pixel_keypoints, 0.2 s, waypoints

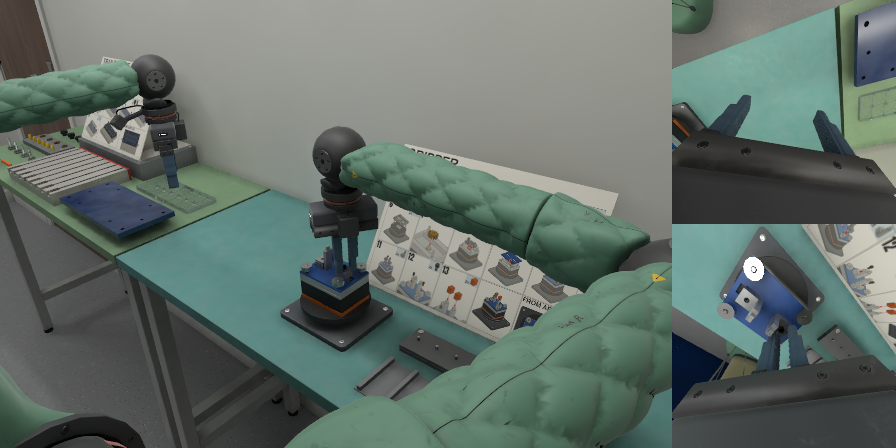R 18 72 961, 5 89 46, 97 -15 17, 13. L -356 -108 1169, 5 89 46, -29 -43 86, 88. Camera 1487, -5 -89 -46

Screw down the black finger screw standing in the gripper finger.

R506468500499561499519555501 L326344501
